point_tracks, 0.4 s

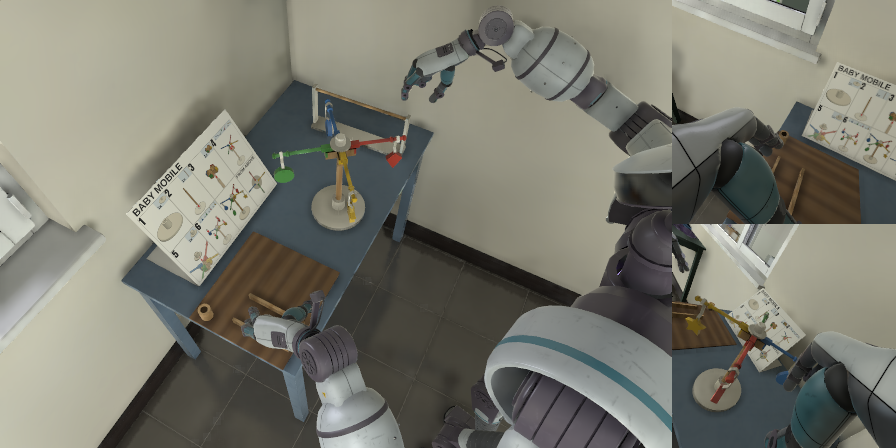R 227 -347 1296, -21 51 83, -97 -2 -23, 38, tips 21 18 153, 21 98 155, 8 54 93. L -122 197 1099, 4 -19 98, 98 -19 -8, 119, tips 21 14 152, 30 -130 154, 6 -130 154. Base. Camera 1251, 2 -55 -84
0: (435.9, 59.4, 1.196)
1: (428.8, 95.7, 1.302)
2: (408.9, 93.9, 1.289)
3: (0.021, 0.018, 0.153)
4: (0.021, 0.098, 0.155)
5: (0.008, 0.054, 0.093)
10: (272.6, 330.0, 0.981)
11: (311.2, 303.3, 1.093)
12: (252.4, 314.2, 1.104)
13: (0.021, 0.014, 0.152)
14: (0.030, -0.130, 0.154)
15: (0.006, -0.130, 0.154)
base: (0.000, 0.000, 0.000)

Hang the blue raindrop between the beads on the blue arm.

0: (459.5, 60.8, 1.197)
1: (450.7, 98.4, 1.300)
2: (430.8, 96.2, 1.288)
10: (272.9, 330.0, 0.981)
11: (311.3, 303.4, 1.093)
12: (252.6, 314.3, 1.104)
13: (0.021, 0.013, 0.152)
